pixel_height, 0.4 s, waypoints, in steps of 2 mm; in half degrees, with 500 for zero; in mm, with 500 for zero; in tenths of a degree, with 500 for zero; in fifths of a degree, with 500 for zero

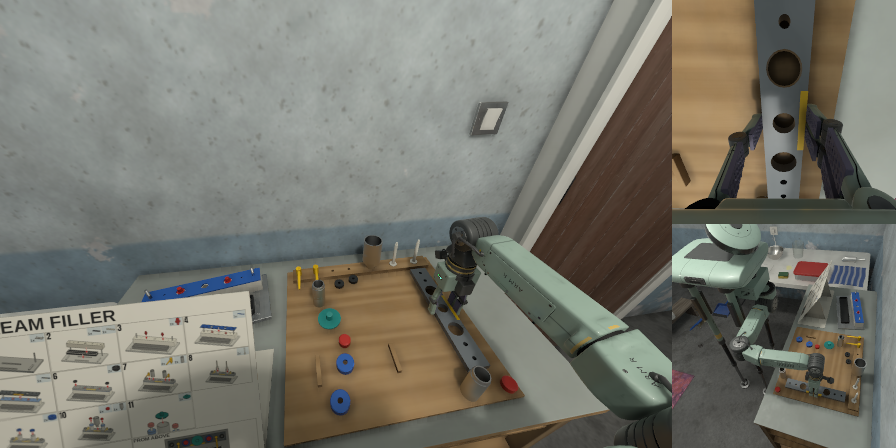R 295 541 405, 0 100 0, 99 0 16, 51. Base. Head -9 34. Camera 1360, 0 56 83, 100 0 0

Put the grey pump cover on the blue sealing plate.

R440282452500500500490 B500500500
